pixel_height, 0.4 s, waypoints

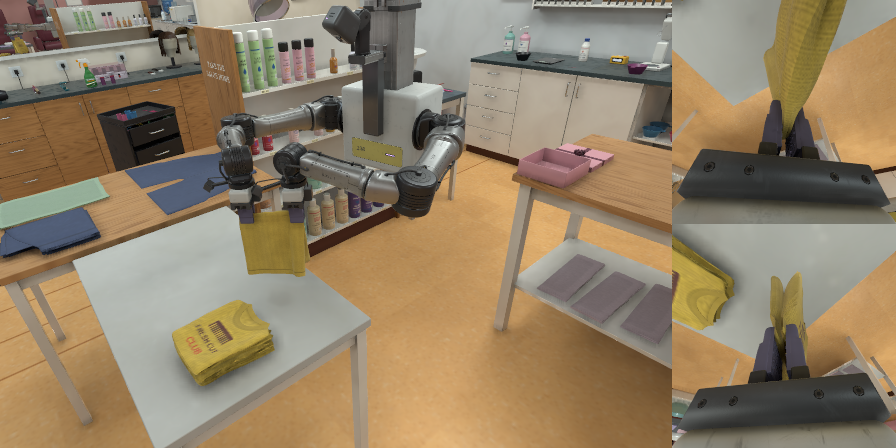R -280 581 1044, 0 100 0, 4 0 100, 9. L -138 581 1036, 0 100 0, 5 0 100, 9. Base. Camera 831, -3 51 86, 100 5 0

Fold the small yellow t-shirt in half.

R260214250500522500496 L308218249500522500497 B500500500
